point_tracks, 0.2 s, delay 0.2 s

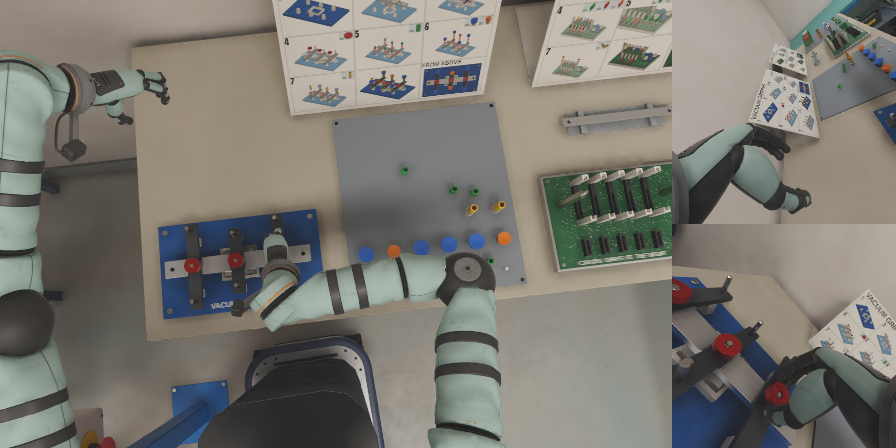R -112 59 984, 1 17 99, -12 -98 17, 27, tips 12 19 105, 20 58 105, 5 59 105. L -298 -181 790, 1 17 99, -79 61 -10, 50, tips 13 -8 105, 20 -71 106, 5 -71 106. Base. Camera 1042, 0 -17 -99
0: (269.1, 245.8, 0.866)
1: (278.6, 265.6, 0.980)
2: (276.0, 241.4, 0.988)
3: (0.012, 0.019, 0.105)
4: (0.020, 0.058, 0.105)
5: (0.005, 0.059, 0.105)
10: (109.1, 71.1, 0.671)
11: (124.7, 120.0, 0.786)
12: (161.8, 93.5, 0.793)
13: (0.013, -0.008, 0.105)
14: (0.020, -0.071, 0.106)
15: (0.005, -0.071, 0.106)
base: (0.000, 0.000, 0.000)

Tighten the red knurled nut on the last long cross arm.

0: (269.6, 246.2, 0.866)
1: (289.3, 261.0, 0.982)
2: (267.6, 247.1, 0.987)
3: (0.012, 0.017, 0.105)
4: (0.020, 0.060, 0.105)
5: (0.005, 0.061, 0.105)
10: (110.6, 70.9, 0.671)
11: (125.9, 119.8, 0.786)
12: (163.0, 93.4, 0.793)
14: (0.020, -0.071, 0.105)
